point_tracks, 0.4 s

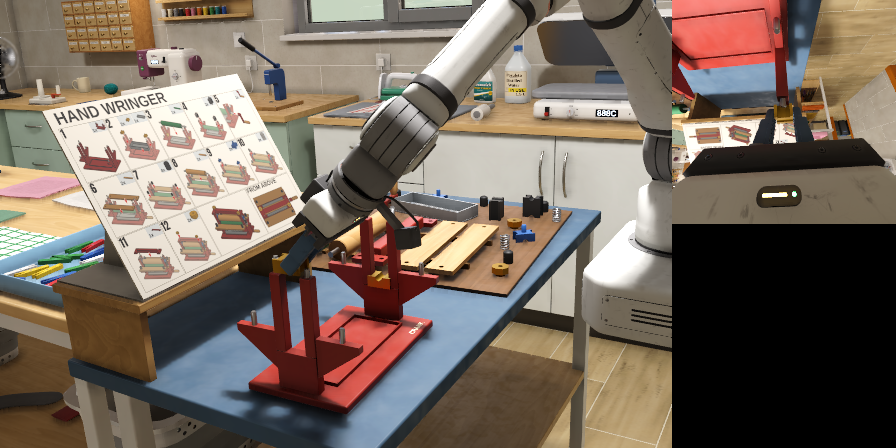R -48 45 939, -53 64 56, -50 29 -81, 25. Base. Camera 528, -6 -95 -30
0: (348.0, 196.5, 0.872)
1: (306.8, 252.7, 0.957)
2: (288.0, 264.2, 0.921)
base: (0.000, 0.000, 0.000)

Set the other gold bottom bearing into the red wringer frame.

0: (348.7, 203.8, 0.875)
1: (302.5, 262.2, 0.950)
2: (294.2, 267.6, 0.934)
